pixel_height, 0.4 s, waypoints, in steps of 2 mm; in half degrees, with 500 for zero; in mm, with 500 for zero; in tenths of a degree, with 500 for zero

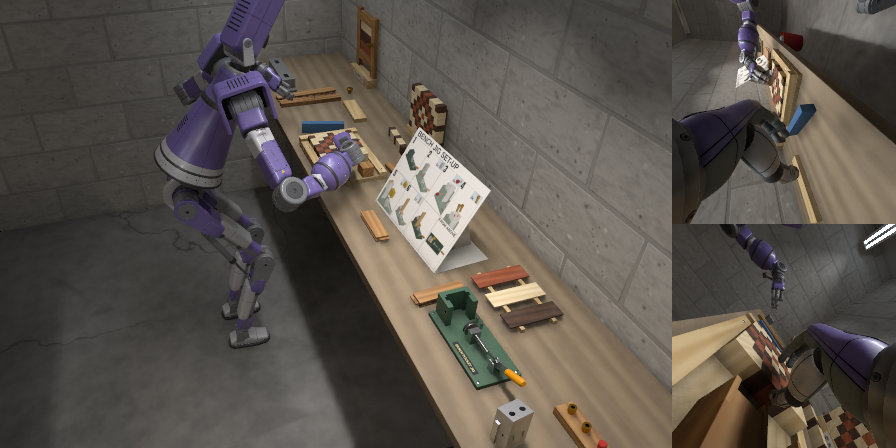R 32 1077 1928, 15 77 62, -41 -53 75, 45, tips 15 17 124, 24 77 126, 6 76 125, -10 40 66. L -200 1021 2332, 73 63 27, -35 1 94, 48, tips 15 -16 124, 24 -78 125, 6 -78 125, -10 -40 66. Base. Camera 1966, 0 59 81, 100 0 0

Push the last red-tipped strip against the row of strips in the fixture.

R345140477496504492498t500502500i500500500m500500500r500500499 L306094475487478508502t500501500i500499500m500499500r500501500 B500500500
